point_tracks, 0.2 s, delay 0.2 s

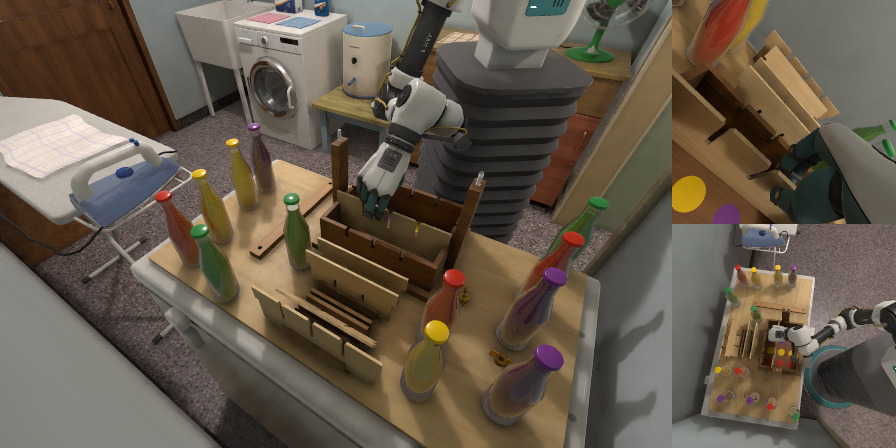R 87 -25 683, -14 66 74, -50 60 -63, 0, tips 15 40 124, 23 54 125, 5 53 125, -10 43 56, -22 42 51. Base. Camera 1425, -3 -71 -70
0: (392.2, 165.9, 0.594)
1: (378.7, 208.3, 0.689)
2: (374.7, 213.8, 0.677)
3: (0.015, 0.040, 0.124)
4: (0.023, 0.054, 0.125)
5: (0.005, 0.053, 0.125)
6: (-0.010, 0.043, 0.056)
7: (-0.022, 0.042, 0.051)
base: (0.000, 0.000, 0.000)

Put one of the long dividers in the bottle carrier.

0: (392.5, 166.7, 0.598)
1: (379.0, 209.0, 0.693)
2: (375.0, 214.5, 0.680)
3: (0.018, 0.078, 0.102)
4: (0.019, 0.035, 0.116)
5: (0.004, 0.032, 0.111)
7: (-0.021, 0.041, 0.051)
base: (0.000, 0.000, 0.001)
